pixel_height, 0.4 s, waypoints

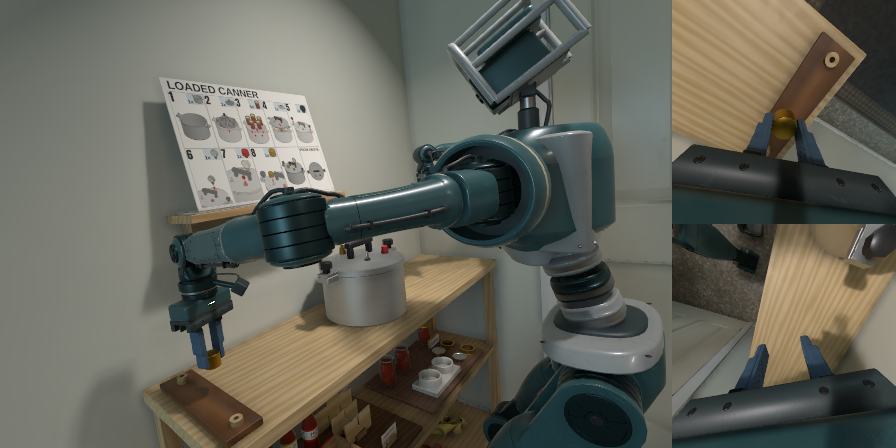R 303 162 1153, 1 100 -1, -98 1 21, 46. L -277 304 618, 0 100 -1, -40 -1 -92, 31. Base. Camera 397, -2 13 99, 99 12 0

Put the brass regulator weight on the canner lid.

R430216234 L266290181500507500469 B500500500
